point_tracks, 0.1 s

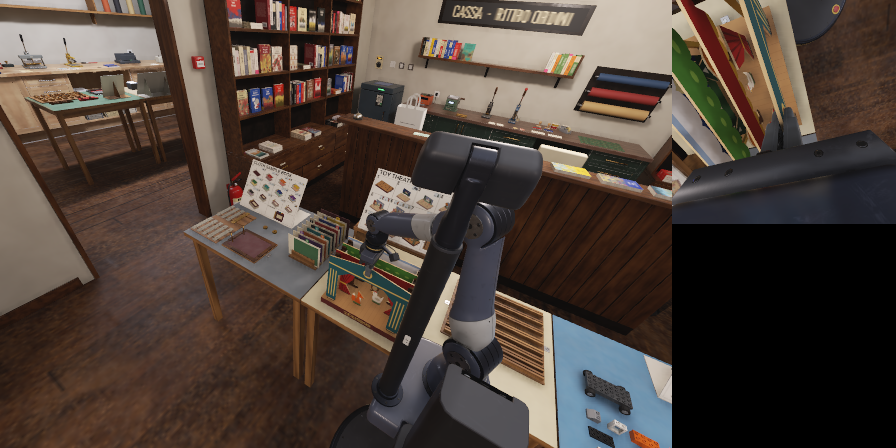R 119 176 1018, -9 81 58, -52 46 -72, 3. Base. Camera 972, 9 -81 -58
0: (373.3, 246.2, 0.948)
1: (369.1, 269.5, 1.026)
2: (366.3, 273.2, 1.009)
base: (0.000, 0.000, 0.000)

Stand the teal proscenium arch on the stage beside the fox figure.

0: (373.0, 247.2, 0.951)
1: (368.7, 270.6, 1.028)
2: (366.3, 273.8, 1.013)
